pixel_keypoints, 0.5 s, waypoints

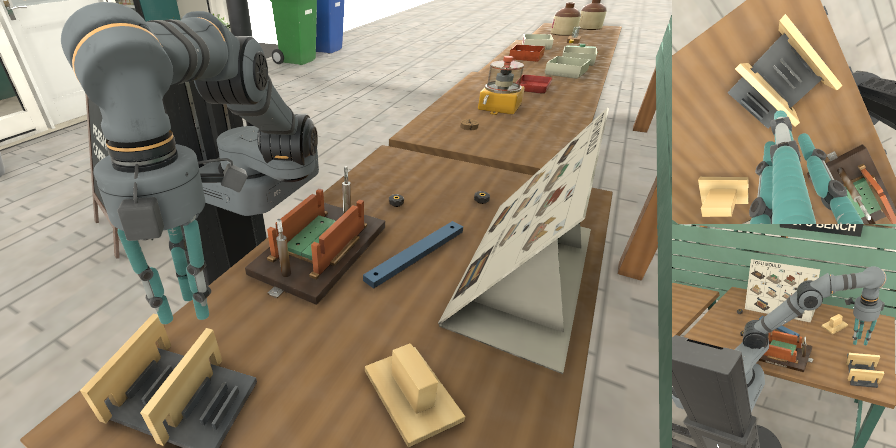R -194 102 539, 1 85 52, -94 -18 31, 36. Base. Camera 546, -4 -83 -56

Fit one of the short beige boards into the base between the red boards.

R305572489351686499315670498
